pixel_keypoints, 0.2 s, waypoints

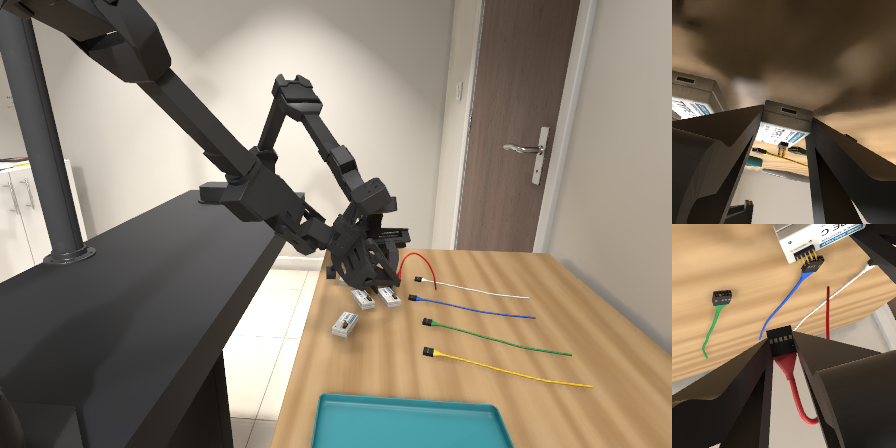R 93 84 587, 79 47 40, -18 -44 88, 12. L 87 114 670, 20 87 -45, 96 -8 27, 24. Camera 337, 0 -95 -32

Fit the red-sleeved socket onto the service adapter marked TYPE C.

R493540528556584531550572523 L531506500556588499536593501
